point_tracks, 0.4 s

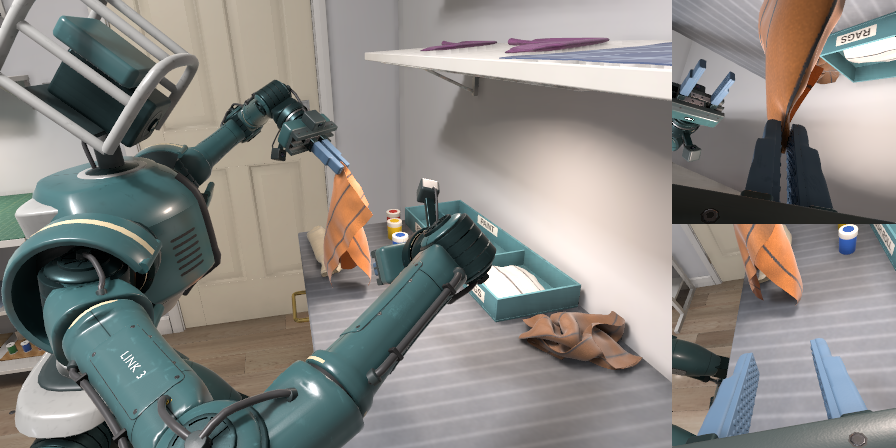R 90 63 659, -19 17 97, 96 -17 21, 41. L 7 -112 822, 65 70 -30, 67 -34 67, 7. Base. Camera 498, -7 -92 -39
0: (424.3, 256.4, 0.543)
1: (375.4, 268.0, 0.652)
2: (412.4, 260.5, 0.665)
10: (299.3, 125.3, 0.858)
11: (343.2, 163.0, 0.831)
12: (334.0, 166.4, 0.813)
base: (0.000, 0.000, 0.000)

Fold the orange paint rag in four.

0: (431.8, 226.7, 0.585)
1: (376.8, 246.6, 0.685)
2: (406.2, 237.8, 0.706)
10: (299.5, 125.4, 0.859)
11: (342.9, 163.2, 0.831)
12: (334.5, 166.3, 0.815)
